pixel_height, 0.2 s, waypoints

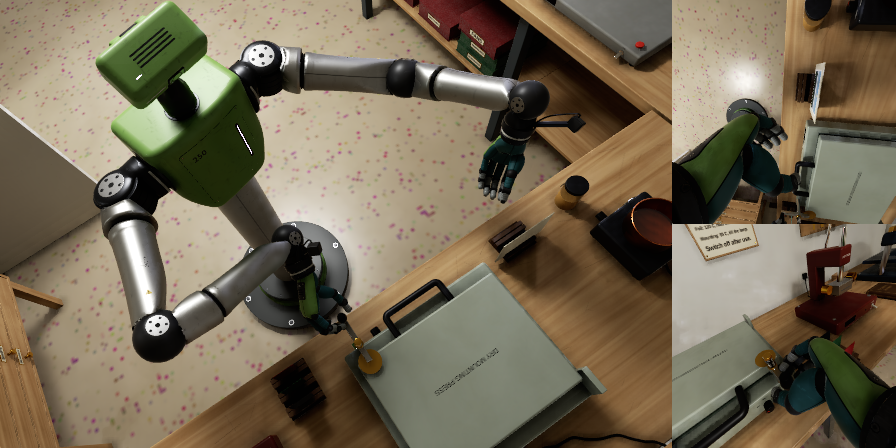R -113 1027 222, 72 64 -26, -33 0 -94, 27, tips 16 27 124, 18 69 124, 4 69 125, -13 69 122, -27 65 109. L 255 919 460, -26 53 -81, -8 -85 -53, 54, tips 15 -12 124, 21 -82 125, 4 -81 125, -13 -82 122, -28 -84 110. Camera 1199, -12 91 41, 99 13 0

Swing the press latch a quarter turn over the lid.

R339315202500500500508t499496501i502503501m500504500r501503499l500509500 L500195280500500500501t500500500i500500500m500500500r500500500l500501500
